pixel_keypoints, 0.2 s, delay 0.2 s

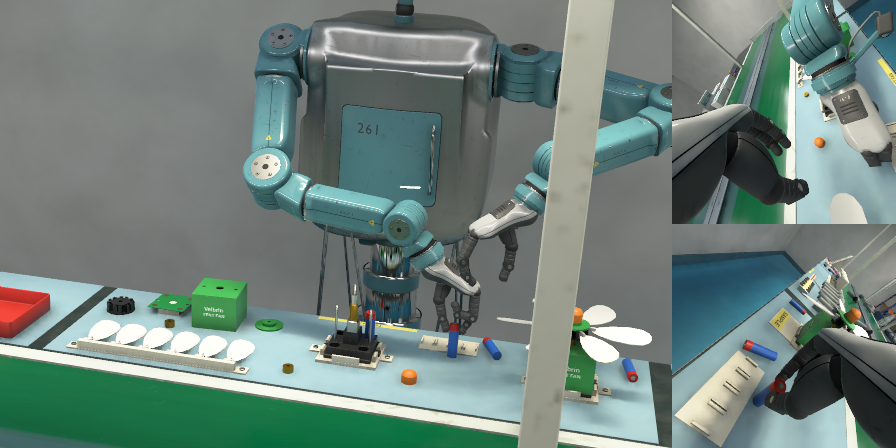R 221 189 1870, -4 95 32, 97 11 -21, 7, tips 16 30 125, 16 60 126, 6 44 73. L 258 87 1730, -5 95 31, 97 -4 25, 46, tips 15 -16 124, 21 -77 126, 4 -77 125. Base. Camera 810, 5 -95 -31

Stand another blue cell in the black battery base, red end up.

R622563497612651497623654498t499502499i500498500m500500500 L655475500667573500630576500t500500500i500500500m500501500
